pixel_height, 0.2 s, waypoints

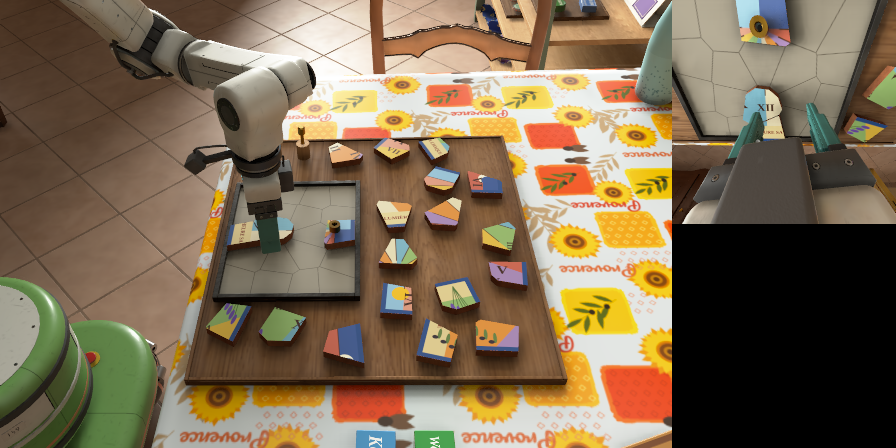R -136 699 756, 0 100 0, 18 0 -98, 63. Base. Camera 759, -3 68 74, 100 4 0

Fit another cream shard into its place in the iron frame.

R301240061500506500500 B500500500
